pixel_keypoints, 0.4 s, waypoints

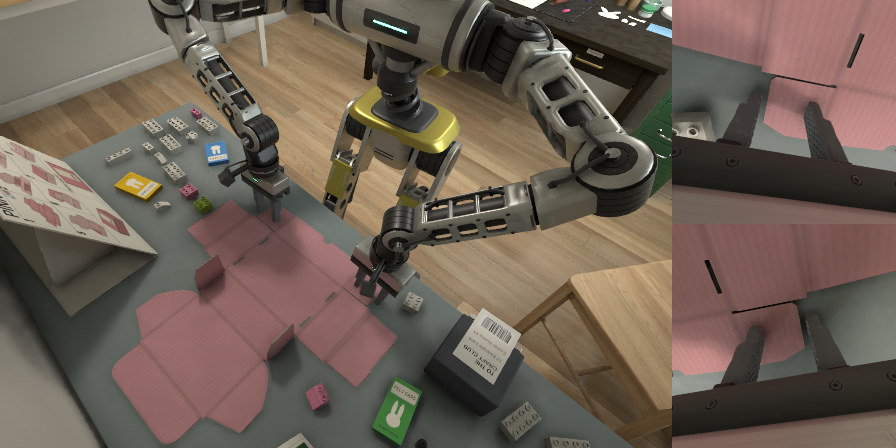R -161 -31 883, -4 71 70, -75 -49 45, 44. L 70 137 766, -17 62 77, -74 -60 31, 44. Base. Camera 699, 5 -62 -79

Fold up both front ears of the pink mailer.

R430421497444492497426473497 L544546506519580504539607507 B500500500
